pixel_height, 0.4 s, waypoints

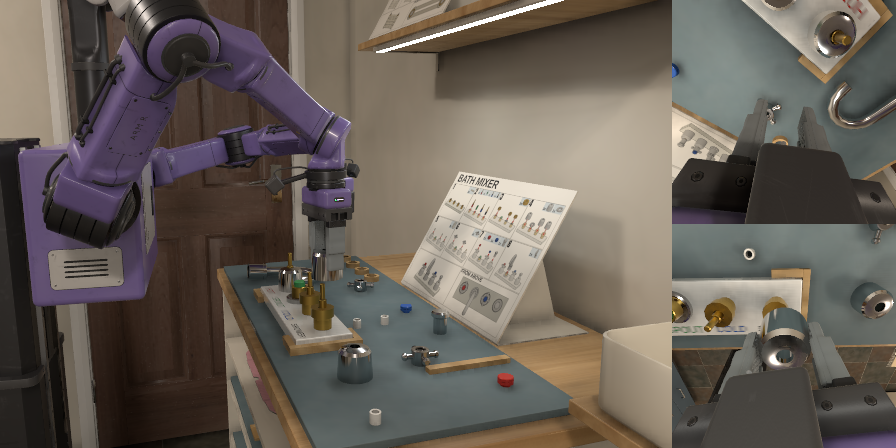R -18 236 990, 0 100 -1, 46 -1 -89, 51. L -14 245 1264, -1 100 -1, -70 0 71, 35. Base. Camera 395, 0 17 98, 100 1 0

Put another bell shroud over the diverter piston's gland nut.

R321261152501500501490 L337242124501505499500 B500500500
